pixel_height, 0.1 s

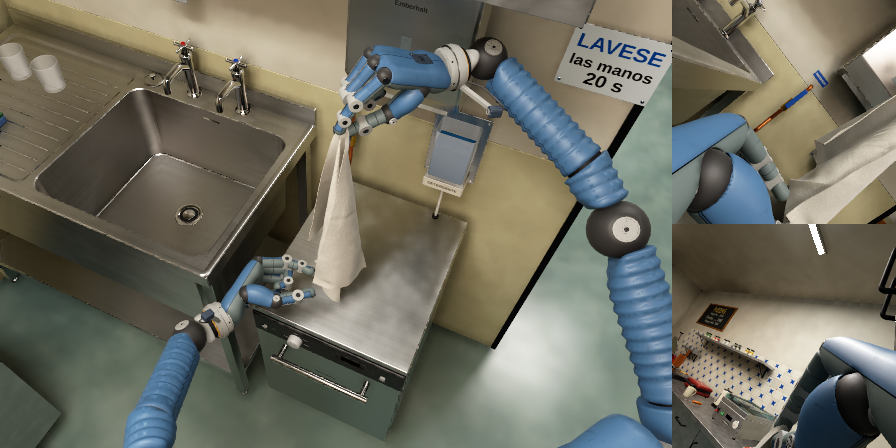R 37 726 783, -71 64 -29, -62 -76 -17, 0, tips 26 63 196, 31 86 198, 11 72 101, -19 69 90. L -49 1195 717, 99 9 5, 5 0 -100, 18, tips 26 -44 198, 28 -106 200, 11 -70 120, -18 -65 106. Camera 1335, 2 80 60, 100 -2 0

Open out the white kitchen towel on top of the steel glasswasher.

R346126609t503516494i503485494m500500500r500500500 L305280139500499500499t500500500i499500500m500500500r500500501
